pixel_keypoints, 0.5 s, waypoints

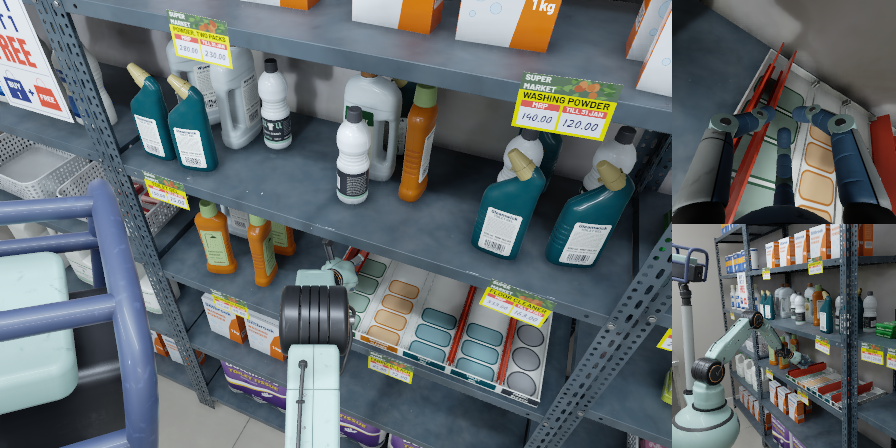R 42 117 1294, 34 -12 93, 91 28 -30, 23, tips 0 -20 147, 16 10 146, -17 10 147. Base. Camera 1071, 0 -72 -69

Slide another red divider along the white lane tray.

R500573514506555514523563512t500500500i499500500m500501500 B500500500
